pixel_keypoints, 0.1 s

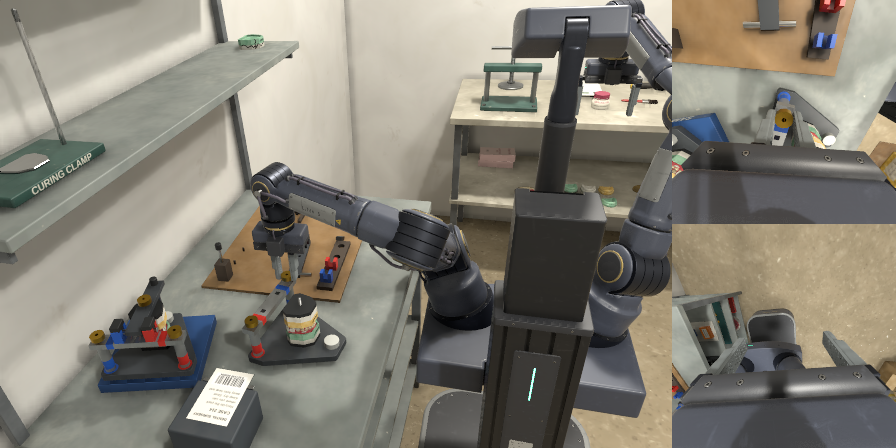R 667 -285 1291, 7 85 53, 96 8 -26, 110. L -109 109 1137, 7 85 53, 97 7 -24, 24. Base. Camera 799, -7 -85 -53

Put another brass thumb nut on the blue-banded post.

R774257500 L443505501458576499443571502 B500500500
